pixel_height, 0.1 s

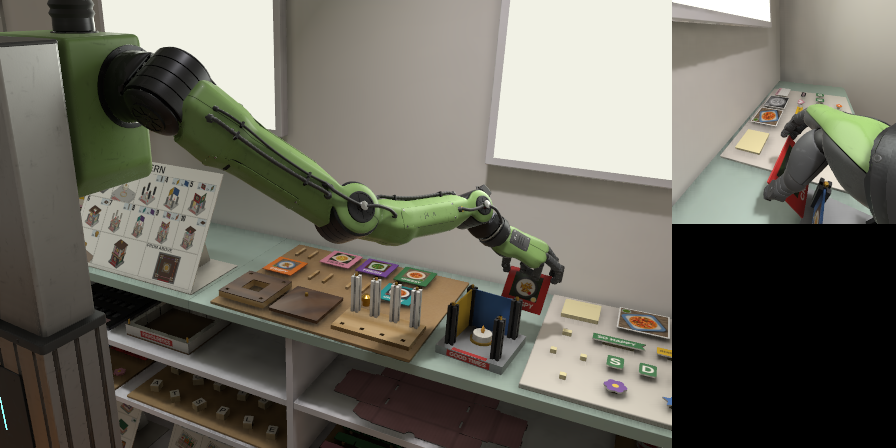R 414 541 1171, 27 84 46, 88 -3 -47, 79, tips 15 -1 124, 24 90 125, 6 96 125, -10 42 59. Base. Camera 685, 0 35 94, 100 -1 0

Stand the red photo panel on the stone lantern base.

R528269152494501503486t500505501i500500500m500494500r500499501 B500500500
